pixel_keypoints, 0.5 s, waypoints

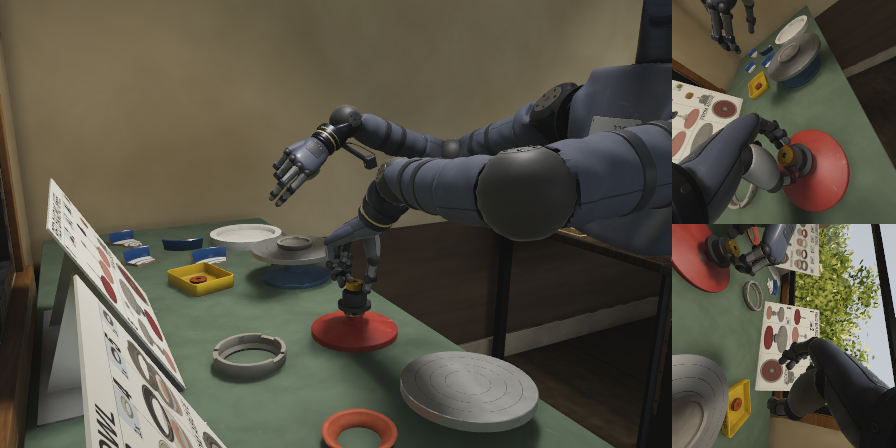R -113 -59 1150, -67 71 23, -16 17 -97, 53, tips 15 13 124, 24 81 125, 6 80 125, -10 40 66, -22 39 59. L 35 103 971, 0 97 24, 71 17 -68, 36, tips 15 -21 124, 24 -72 126, 6 -72 126, -10 -41 66, -21 -39 59. Base. Camera 434, 0 -97 -24

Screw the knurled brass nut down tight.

R483394500449454503441460497t500500500i500500500r500500500l500500500 L518486500534583526501586474t500500500i500501500m500500500r500501500l500499499 B500500500
